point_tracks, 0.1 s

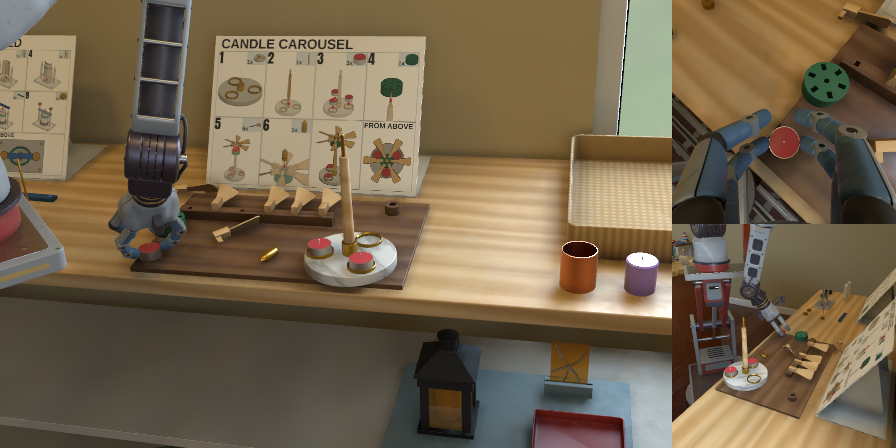R -320 25 1521, -21 49 84, 89 -25 37, 23, tips 18 -21 146, 18 18 145, -18 25 147, -18 -25 147. Base. Camera 731, -7 -89 -45
0: (148.3, 201.1, 1.420)
1: (133.0, 241.0, 1.513)
2: (158.0, 234.4, 1.529)
3: (0.018, -0.021, 0.146)
4: (0.018, 0.018, 0.145)
5: (-0.018, 0.025, 0.147)
6: (-0.018, -0.025, 0.147)
base: (0.000, 0.000, 0.000)

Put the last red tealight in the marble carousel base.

0: (148.2, 200.8, 1.419)
1: (130.8, 241.3, 1.511)
2: (160.0, 233.6, 1.530)
3: (0.018, -0.024, 0.147)
4: (0.018, 0.024, 0.146)
5: (-0.018, 0.024, 0.146)
6: (-0.018, -0.024, 0.146)
